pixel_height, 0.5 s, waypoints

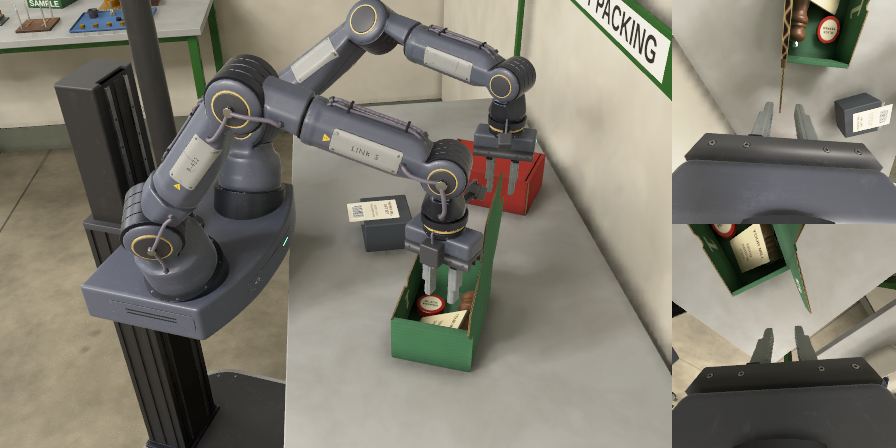R 126 740 886, 0 100 0, 80 1 -60, 30. L 280 747 1203, -1 100 1, -95 -1 32, 30. Base. Camera 986, -3 56 83, 100 6 0

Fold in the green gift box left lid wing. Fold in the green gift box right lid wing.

R471287240500464501500 L500185239500500499500 B501499500
